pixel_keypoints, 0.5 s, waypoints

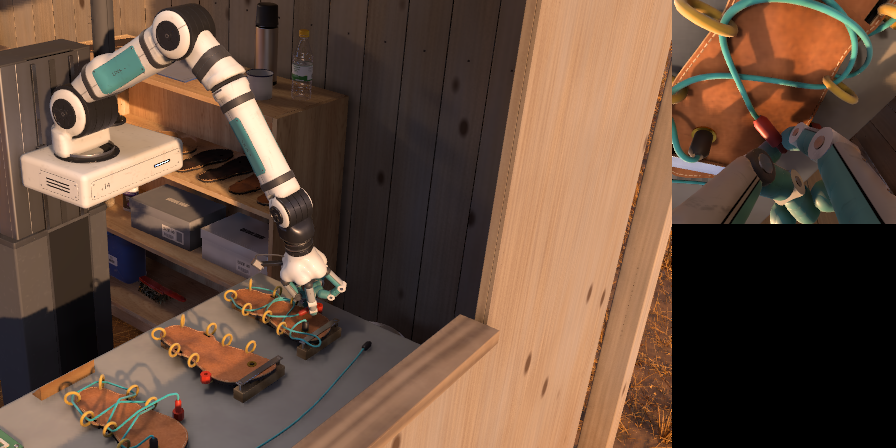R -53 177 1772, 15 84 52, 86 -37 35, 37, tips 0 26 108, 8 -2 147, 16 22 108, -16 22 108, -9 -3 148. Base. Camera 975, 7 -90 -43

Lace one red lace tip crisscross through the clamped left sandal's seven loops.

R469558503467632503486616505t500500500i493500496m500499500r500500500l507500496 B500500500
